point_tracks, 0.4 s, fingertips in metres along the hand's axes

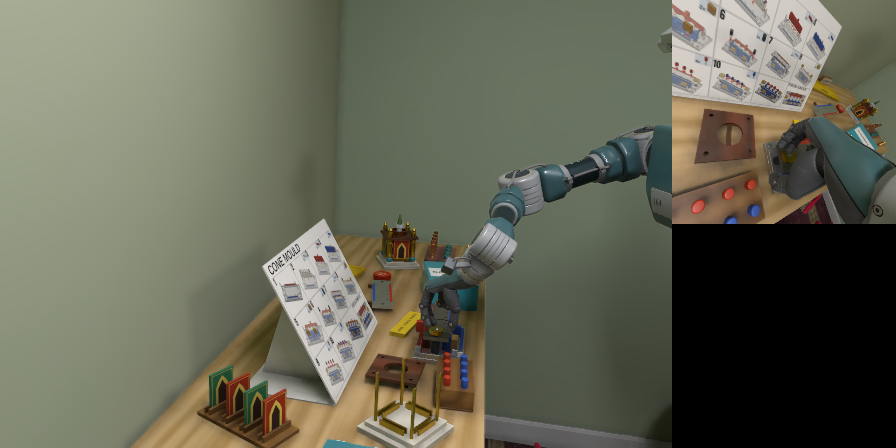R 221 214 1301, -3 97 24, -61 -21 76, 38, tips 15 20 124, 24 73 125, 6 73 125, -10 40 66, -22 39 60. Base. Camera 617, 3 -97 -24
0: (443.0, 269.7, 1.273)
1: (449.1, 328.1, 1.279)
2: (428.9, 319.1, 1.323)
3 thumb: (0.015, 0.020, 0.124)
4 index: (0.024, 0.073, 0.125)
5 middle: (0.006, 0.073, 0.125)
6 ring: (-0.010, 0.040, 0.066)
7 little: (-0.022, 0.039, 0.060)
base: (0.000, 0.000, 0.000)

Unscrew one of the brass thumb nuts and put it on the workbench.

0: (441.2, 266.8, 1.301)
1: (443.9, 324.7, 1.303)
2: (430.7, 314.6, 1.356)
6 ring: (-0.010, 0.041, 0.066)
7 little: (-0.021, 0.039, 0.060)
